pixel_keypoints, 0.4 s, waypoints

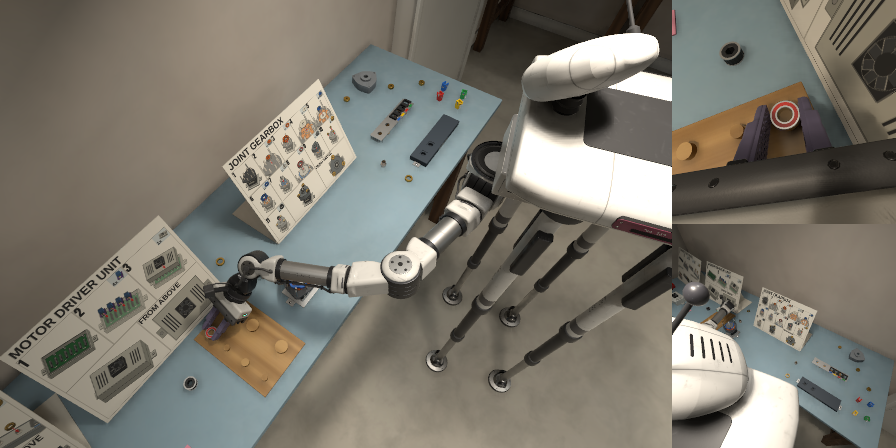R -327 280 1109, -55 80 25, -70 -60 38, 30. Base. Camera 1968, -1 -53 -85

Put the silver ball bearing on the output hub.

R397595471379657473369639471 B500500500
